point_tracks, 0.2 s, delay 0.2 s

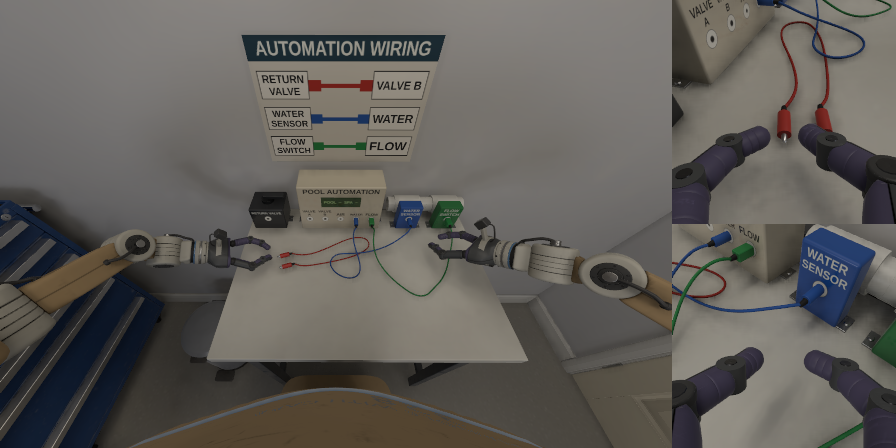R 285 48 622, -53 -11 84, 76 -48 42, 28, tips 0 -23 146, 0 22 146. L -204 82 652, 87 6 49, 31 72 -62, 19, tips 0 18 146, 0 -17 146. Base. Head 0 49. Camera 591, 0 -66 -75
0: (484.9, 249.5, 0.521)
1: (432.5, 245.0, 0.612)
2: (442.4, 236.0, 0.632)
3: (0.000, -0.023, 0.146)
4: (0.000, 0.022, 0.146)
10: (218.6, 251.2, 0.593)
11: (265.7, 256.6, 0.640)
12: (264.3, 245.9, 0.664)
13: (0.000, 0.018, 0.146)
14: (0.000, -0.017, 0.146)
base: (0.000, 0.000, 0.000)
head: (0.000, 0.849)

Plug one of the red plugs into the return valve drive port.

0: (484.9, 249.4, 0.522)
1: (432.6, 244.9, 0.612)
2: (442.4, 236.0, 0.633)
3: (0.000, -0.022, 0.146)
10: (233.0, 252.7, 0.617)
11: (277.3, 258.1, 0.663)
12: (275.6, 247.6, 0.688)
13: (0.000, 0.019, 0.146)
14: (0.000, -0.018, 0.146)
